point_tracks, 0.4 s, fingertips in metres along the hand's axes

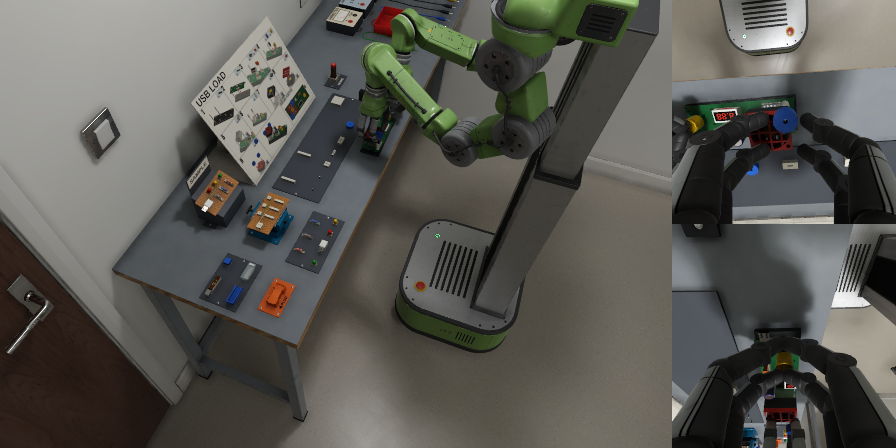R 169 -362 1602, -13 81 57, 93 30 -21, 0, tips 18 -7 146, 18 6 146, -18 5 144, -18 -8 144. L 110 -273 1503, 1 58 81, -47 72 -51, 31, tips 19 23 146, 18 -24 147, -18 -23 147, -18 22 146. Base. Camera 1997, -1 -58 -81
0: (396.7, 70.2, 1.534)
1: (385.9, 106.8, 1.605)
2: (391.9, 108.5, 1.600)
3 thumb: (0.018, -0.007, 0.146)
4 index: (0.018, 0.006, 0.146)
5 middle: (-0.018, 0.005, 0.144)
6 ring: (-0.018, -0.008, 0.144)
10: (374.5, 98.6, 1.405)
11: (368.5, 135.8, 1.490)
12: (376.0, 125.1, 1.516)
13 thumb: (0.019, 0.023, 0.146)
14 index: (0.018, -0.024, 0.147)
15 middle: (-0.018, -0.023, 0.147)
16 ring: (-0.018, 0.022, 0.146)
base: (0.000, 0.000, 0.000)

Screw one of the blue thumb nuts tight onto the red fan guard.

0: (396.6, 72.3, 1.539)
1: (386.3, 108.7, 1.611)
2: (392.3, 110.2, 1.606)
3 thumb: (0.018, -0.004, 0.145)
4 index: (0.018, 0.003, 0.145)
5 middle: (-0.018, 0.003, 0.144)
6 ring: (-0.018, -0.006, 0.144)
10: (373.8, 101.1, 1.400)
11: (372.6, 138.3, 1.485)
12: (370.4, 127.5, 1.511)
13 thumb: (0.019, 0.020, 0.146)
14 index: (0.018, -0.019, 0.147)
15 middle: (-0.018, -0.019, 0.147)
16 ring: (-0.018, 0.019, 0.146)
